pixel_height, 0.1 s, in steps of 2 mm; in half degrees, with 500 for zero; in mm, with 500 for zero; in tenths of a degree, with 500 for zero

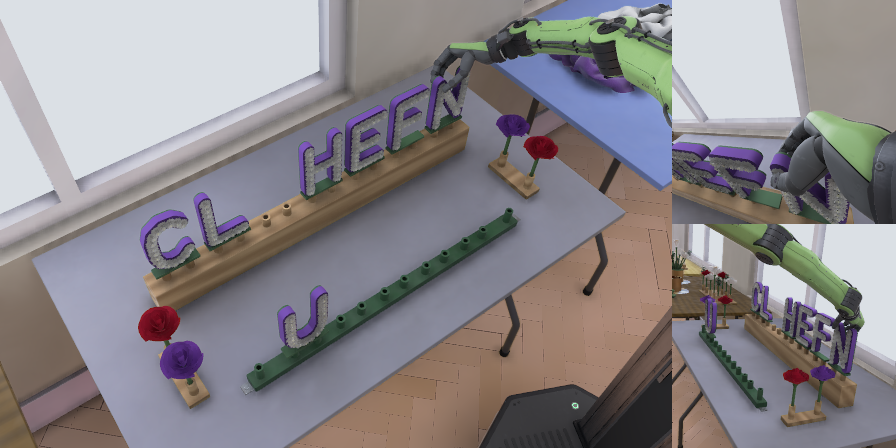R 260 1028 1246, -57 70 -43, -59 1 81, 24, tips 15 25 124, 20 63 126, 4 64 125, -13 64 122. Base. Camera 2055, 1 79 62, 100 -1 0

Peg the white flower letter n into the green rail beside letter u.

R440079516499500500485t503533488i499481493m500491497r501495498 B500500500
